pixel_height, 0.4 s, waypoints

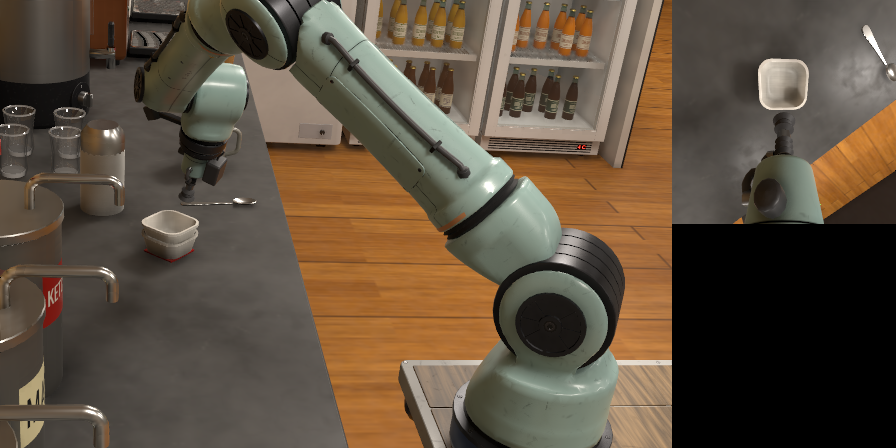R -160 627 1380, -20 95 25, 30 -19 93, 40. Camera 735, 5 42 90, 99 -11 0

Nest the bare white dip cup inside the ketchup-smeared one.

R198186137509499511500
